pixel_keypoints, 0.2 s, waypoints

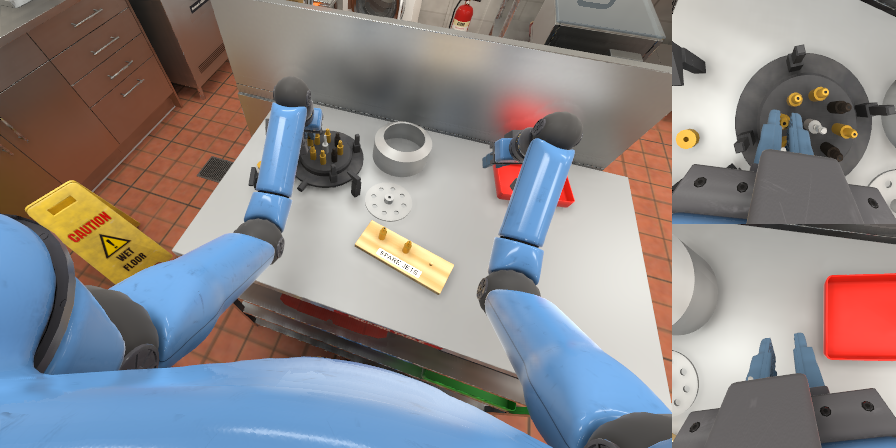R 411 -162 777, 0 3 100, 100 -1 0, 24. L -77 -260 852, 7 5 100, 99 13 -8, 11. Base. Camera 1606, 0 -51 -86

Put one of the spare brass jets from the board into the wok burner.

R684387500 L466343506477368506469367505 B500500500
